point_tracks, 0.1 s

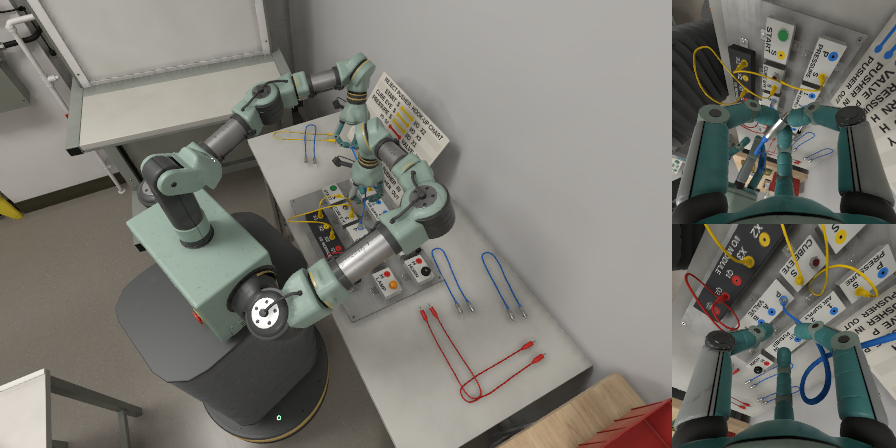R 85 -83 1091, -2 57 82, 77 -52 38, 28, tips 0 -23 146, 19 11 146, -19 11 146. L 53 -245 1168, -5 80 59, 34 -54 77, 11, tips 0 12 131, 14 -7 131, -11 -5 131. Base. Camera 1044, 0 -57 -82
0: (366.8, 167.9, 0.992)
1: (357.2, 199.4, 1.082)
2: (369.0, 191.5, 1.100)
3: (0.000, -0.023, 0.146)
4: (0.019, 0.011, 0.146)
5: (-0.019, 0.011, 0.146)
10: (354.5, 110.2, 1.096)
11: (352.8, 145.1, 1.180)
12: (349.8, 148.8, 1.156)
13: (0.000, 0.012, 0.131)
14: (0.014, -0.007, 0.131)
15: (-0.011, -0.005, 0.131)
base: (0.000, 0.000, 0.000)

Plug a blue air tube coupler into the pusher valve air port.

0: (366.6, 153.3, 0.947)
1: (355.3, 183.7, 1.045)
2: (369.7, 177.6, 1.057)
3: (0.000, -0.022, 0.146)
10: (354.4, 110.1, 1.097)
11: (352.2, 145.7, 1.175)
12: (350.2, 148.1, 1.160)
13: (0.001, 0.010, 0.130)
14: (0.002, -0.001, 0.122)
15: (-0.004, -0.007, 0.127)
